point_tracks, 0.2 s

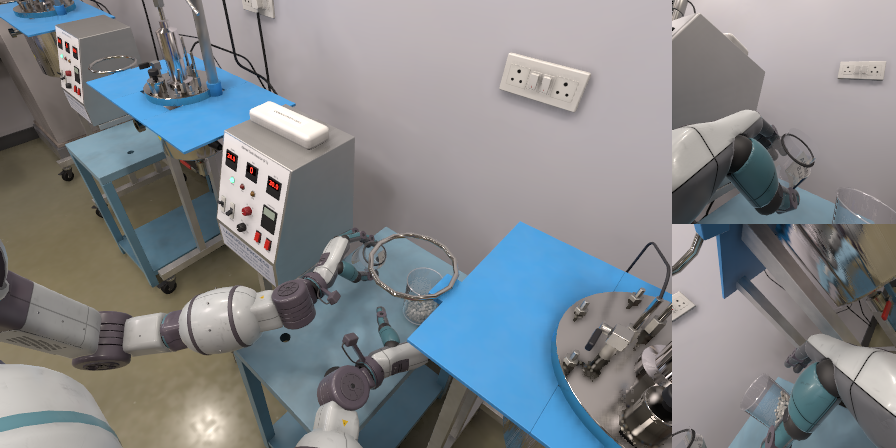R 174 219 943, 21 -45 87, 98 14 -16, 118, tips 21 -11 152, 29 127 154, 5 128 154. L 89 86 1040, 80 12 59, 7 95 -29, 58, tips 21 -18 153, 30 -95 154, 6 -98 154. Camera 1579, -1 -74 -67
0: (406.7, 354.8, 0.839)
1: (380.1, 311.7, 0.954)
2: (439.8, 322.2, 0.932)
3: (0.021, -0.011, 0.152)
4: (0.029, 0.127, 0.154)
5: (0.005, 0.128, 0.154)
10: (332.2, 253.2, 0.969)
11: (371.3, 271.8, 1.028)
12: (368.3, 241.8, 1.051)
13: (0.021, -0.018, 0.153)
14: (0.030, -0.095, 0.154)
15: (0.006, -0.098, 0.154)

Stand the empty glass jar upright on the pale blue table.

0: (399.8, 355.7, 0.825)
1: (374.2, 311.8, 0.941)
2: (434.6, 322.9, 0.917)
4: (0.029, 0.127, 0.155)
10: (327.6, 272.4, 0.980)
11: (370.2, 287.1, 1.026)
12: (364.9, 264.5, 1.058)
13: (0.024, -0.052, 0.146)
14: (0.030, -0.074, 0.150)
15: (0.006, -0.086, 0.152)
